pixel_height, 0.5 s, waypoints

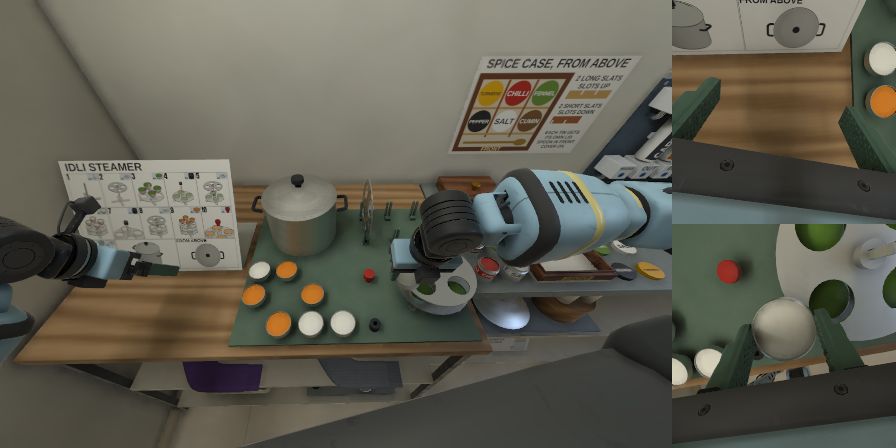R 154 435 285, -1 97 24, 100 1 1, 55. L -390 409 291, 12 86 49, 97 0 -23, 110. Base. Head -12 45. Camera 572, 0 71 71, 100 0 0

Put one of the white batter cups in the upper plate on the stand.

R457274127500500499490 L146264163500500500500 B500500500
